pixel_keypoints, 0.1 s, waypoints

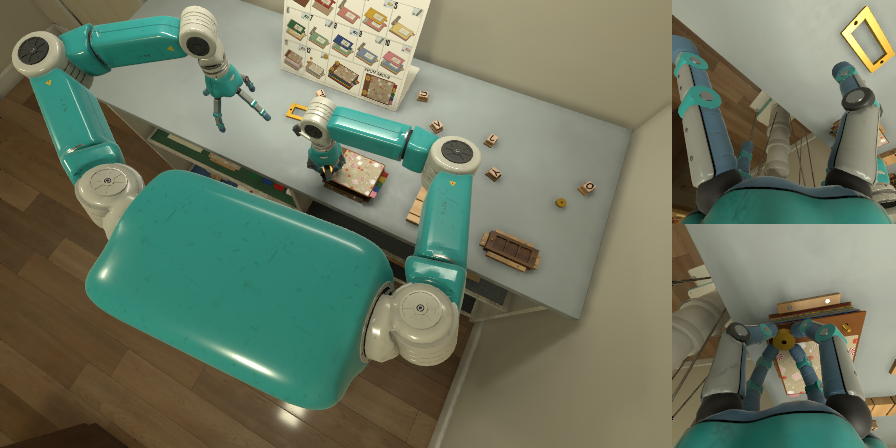R -22 -152 903, 6 35 94, 99 -13 -1, 24, tips 0 -19 123, 19 0 123, 0 18 123, -18 0 123. L -253 -298 836, 7 34 94, 46 -84 28, 124, tips 0 69 123, 94 0 110, 0 -69 123, -96 0 108. Base. Camera 845, -6 -34 -94

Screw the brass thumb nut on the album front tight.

R487379500484426494498408506t500499500i502500500m500502500r498500500 L382271500415297499386355501t500500500i502500498m500500500r500500500 B500500500
